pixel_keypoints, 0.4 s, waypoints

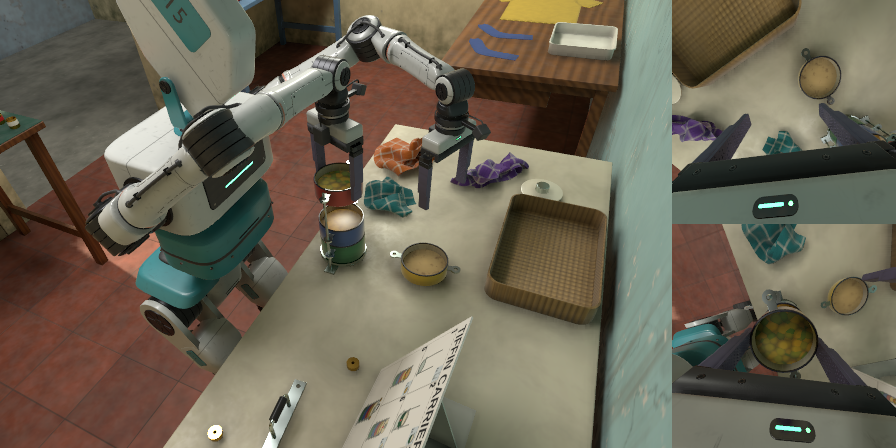R 5 -94 1063, 6 75 66, 65 47 -60, 111. L 252 -80 1100, 6 74 66, -74 48 -47, 128. Base. Camera 855, -6 -75 -66

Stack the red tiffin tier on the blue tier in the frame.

R499390525486440518518472528 L610383500 B500500500
